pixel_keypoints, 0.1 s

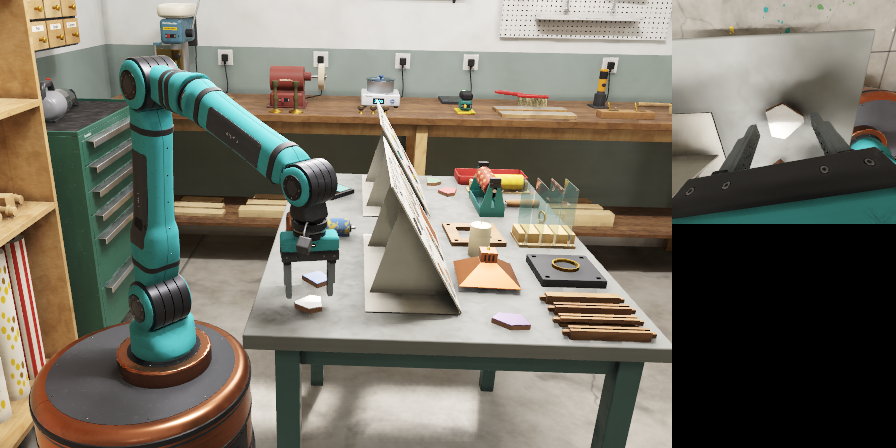R -53 132 1225, -2 93 35, -99 4 -15, 71. Base. Camera 600, 2 -93 -36

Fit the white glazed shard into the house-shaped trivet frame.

R472527506492607505451611506
